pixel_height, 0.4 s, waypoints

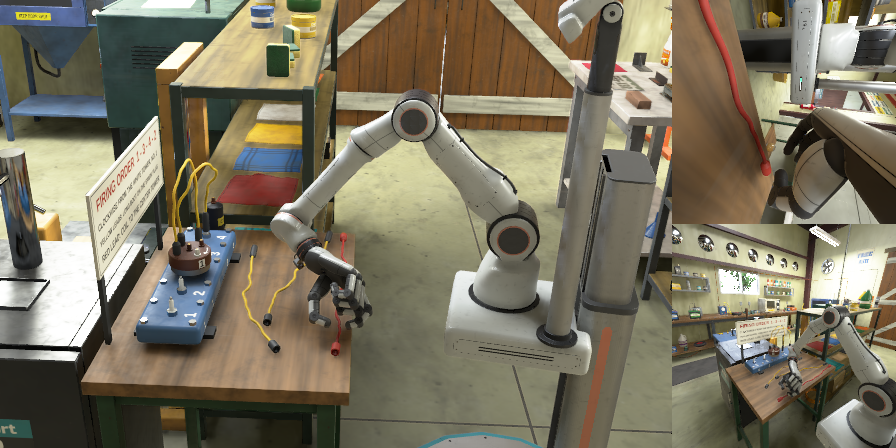R 22 958 1468, -7 59 -80, 100 0 -8, 16, tips 24 40 154, 25 93 157, 8 62 105, -14 57 94, -31 55 85. Base. Camera 1007, 1 43 90, 100 -2 0

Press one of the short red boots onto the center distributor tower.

R335345016500501500499t500500500i500500500m500500500r500500500l500500500 B500500500
